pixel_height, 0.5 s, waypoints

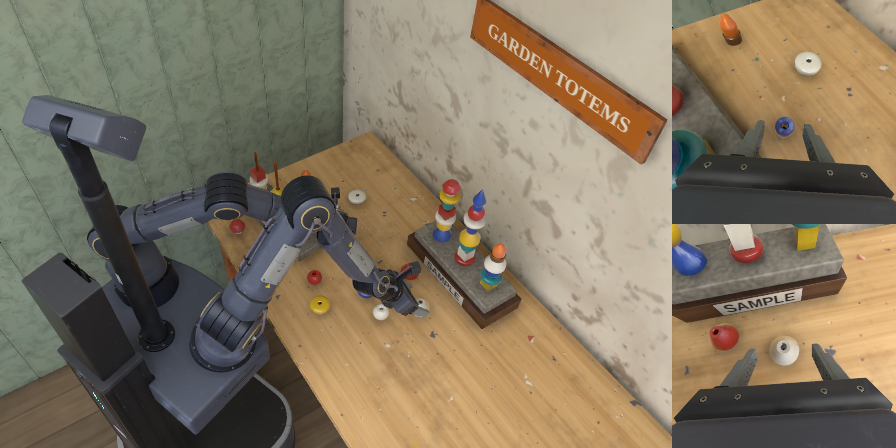R 208 1368 896, 57 78 27, 43 0 -90, 78. L 6 1382 1165, 7 78 62, 99 0 -11, 55. Base. Camera 1428, 0 76 65, 100 0 0

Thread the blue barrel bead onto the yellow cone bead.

R414299060 L339227019500500500460 B500500500
